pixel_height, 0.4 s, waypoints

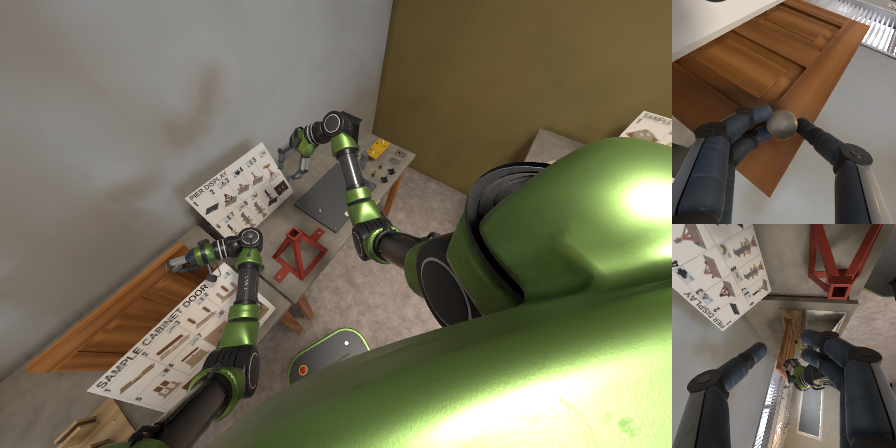R -169 588 570, -55 77 -31, 73 27 -63, 36, tips 0 -27 146, 12 26 146, -12 26 147. L -487 673 254, -90 40 -18, -30 -86 -41, 21, tips 0 20 145, 12 -21 147, -12 -17 146. Base. Camera 960, 0 86 52, 100 0 0

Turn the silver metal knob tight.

R286170372500500500499t500500500i500501500m500501500 L176266285498501501501t500501500i500499500m500499500 B500500500
